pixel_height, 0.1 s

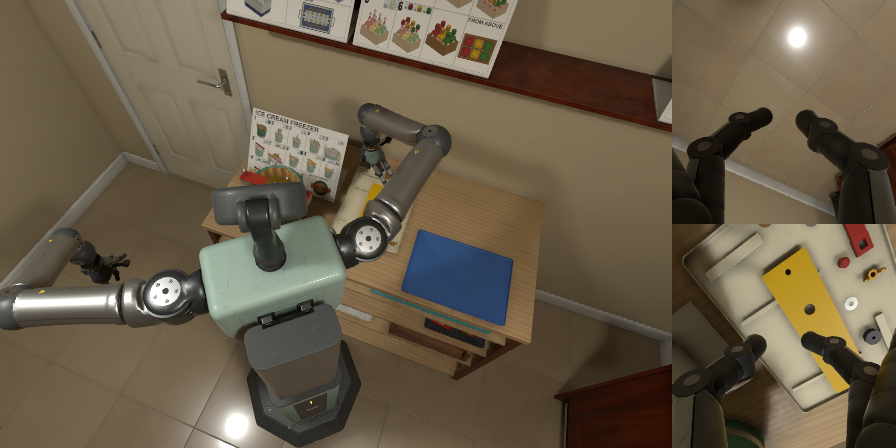R 182 1156 982, 14 99 7, 66 -4 -75, 29, tips 0 -24 145, 23 96 135, 0 22 146, -23 103 129. L -757 1275 532, -1 100 0, 19 1 -98, 19, tips 0 19 145, 23 -102 129, 0 -17 147, -23 -103 129. Base. Camera 1327, 2 85 53, 100 -3 0

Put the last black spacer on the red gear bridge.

R381168151506477496501t500499500i500504496m500500500r500500500 L115281052500500500501t500500500i500500501m500500500r500499499 B500500500
